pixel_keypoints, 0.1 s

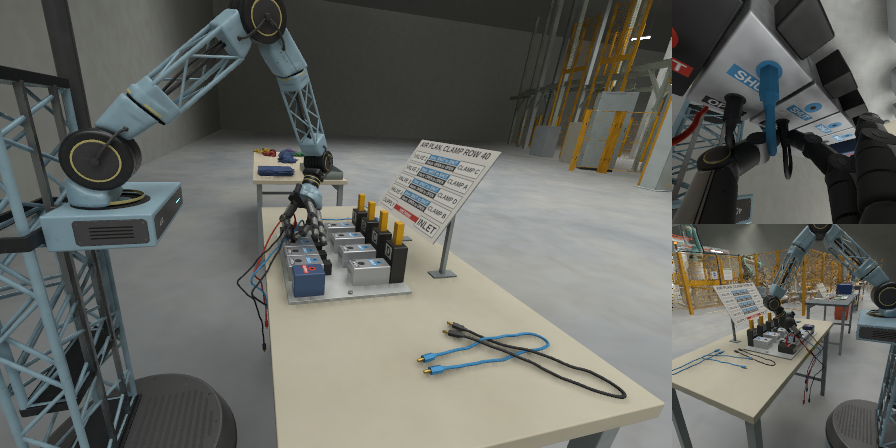R -138 31 1008, -28 91 -31, 88 10 -47, 5, tips 0 -16 174, 30 101 174, 0 13 178, -30 102 173. Base. Camera 1309, 5 -94 -32

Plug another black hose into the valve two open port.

R468466501455514498459514502t500530484i500507496m500454469r500500500 B500500500
